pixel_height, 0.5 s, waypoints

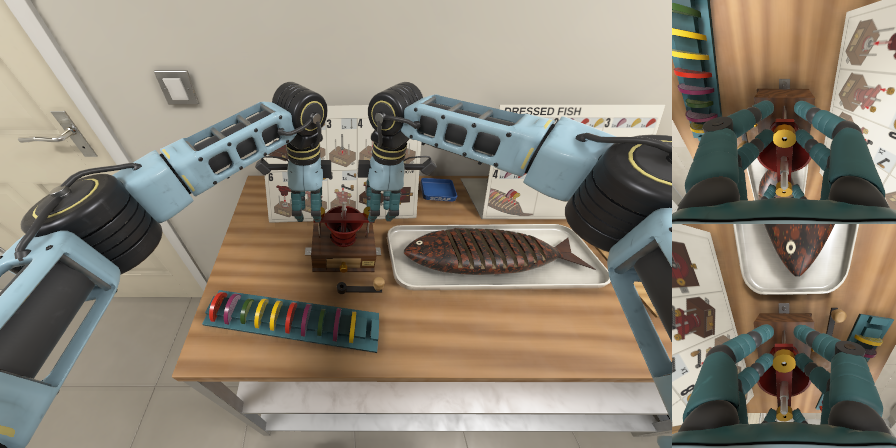R 95 405 430, 0 100 0, 0 0 -100, 20, tips 19 -18 131, 19 18 131, -19 20 131, -19 -20 132. L -58 404 430, 0 100 0, 0 0 100, 21, tips 18 18 131, 19 -18 131, -19 -19 131, -19 21 131. Base. Head 0 46. Camera 553, 0 72 69, 100 0 0

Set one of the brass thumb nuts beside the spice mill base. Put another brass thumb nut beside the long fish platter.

R380201173500500500501t500500500i500501500m500497500r500502500 L307201173t500500500i500500500m500502500r500494499 B500500500
